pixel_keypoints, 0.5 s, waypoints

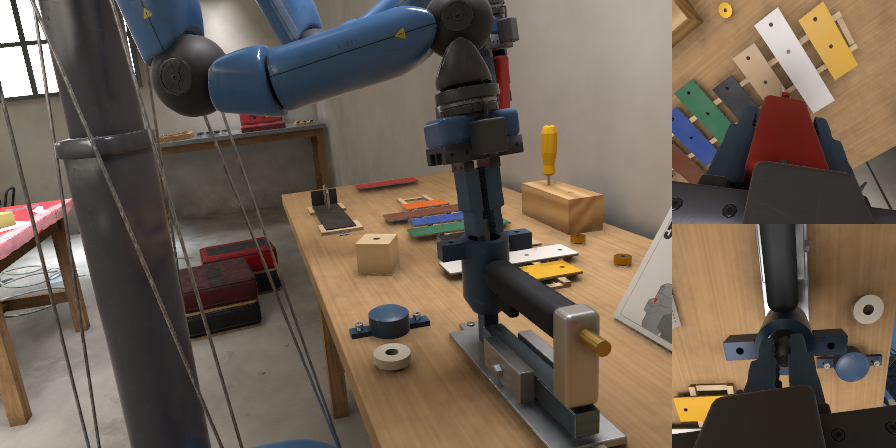R 168 -1 615, 16 98 10, -95 18 -24, 13. L 259 -206 874, 21 96 18, -59 27 -76, 46. Base. Camera 328, -11 -96 -25

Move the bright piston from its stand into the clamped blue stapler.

R632339500665491503625502496 L646196500651312504664306496 B500500500
